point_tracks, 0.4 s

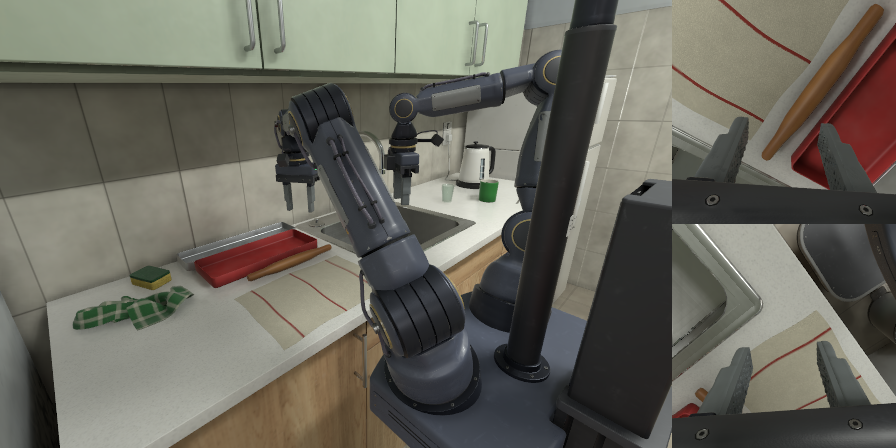R 173 -71 869, 4 93 35, 15 34 -93, 51. L -99 -48 913, 4 94 35, -94 -9 34, 55. Base. Camera 480, -4 -93 -36
0: (401.8, 150.3, 0.826)
1: (395.9, 192.7, 0.902)
2: (404.8, 199.9, 0.836)
10: (296.0, 162.5, 0.871)
11: (287.4, 204.7, 0.926)
12: (311.6, 206.6, 0.900)
base: (0.000, 0.000, 0.000)

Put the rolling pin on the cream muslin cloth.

0: (394.7, 174.6, 0.819)
1: (387.1, 216.7, 0.885)
2: (399.8, 222.9, 0.838)
10: (287.2, 187.8, 0.921)
11: (282.9, 225.1, 0.984)
12: (299.1, 229.8, 0.944)
